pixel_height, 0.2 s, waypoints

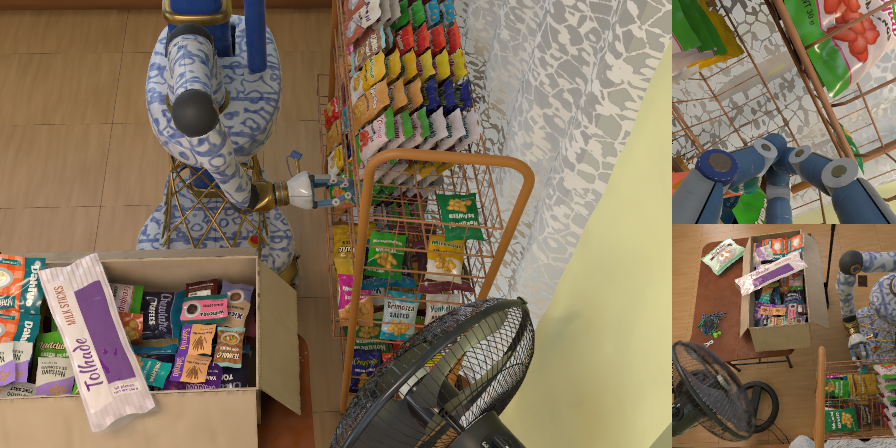R 93 1518 1286, 98 -3 19, 14 -54 -83, 2, tips 0 -7 148, -5 2 143, -15 3 151. Camera 1638, 3 79 61, 100 -4 0

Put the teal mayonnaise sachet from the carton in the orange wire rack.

R357182110499499492498t500511494i498494498m521494489
